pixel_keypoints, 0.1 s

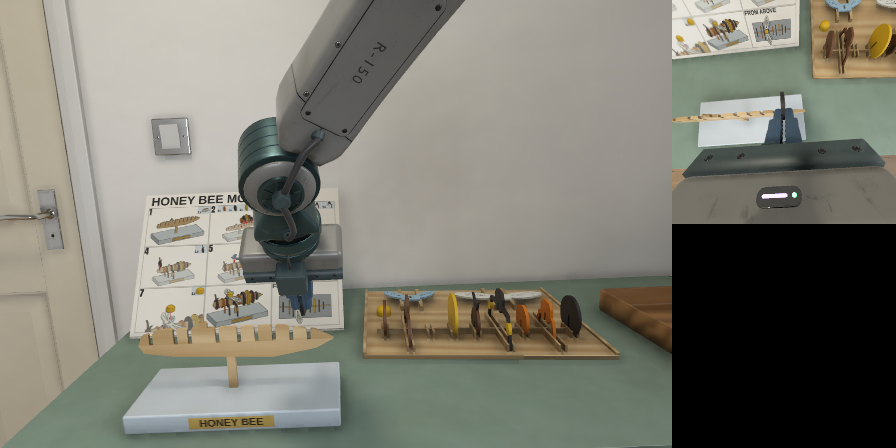R -45 97 543, 3 67 74, 100 -4 -1, 4. Base. Camera 355, -4 -98 -18

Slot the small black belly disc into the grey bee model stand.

R454526502457613501472612501 B500500500
